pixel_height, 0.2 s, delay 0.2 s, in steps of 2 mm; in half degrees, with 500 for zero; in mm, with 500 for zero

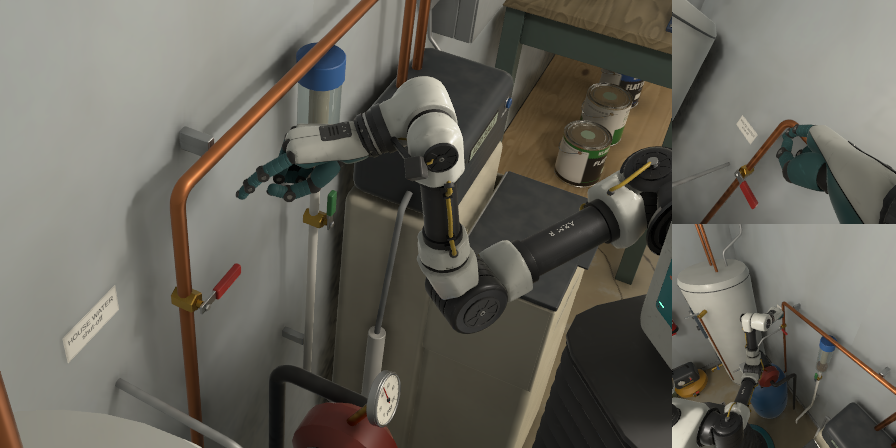R -27 850 961, -45 89 -9, -89 -45 -10, 0, tips 33 78 94, 29 109 121, 6 41 64, -10 38 59, -22 37 55. Camera 2138, 3 68 73, 100 -5 0

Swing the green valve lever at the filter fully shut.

R305217606499516501500t500500500i500499500m500500500r500500500l501500500
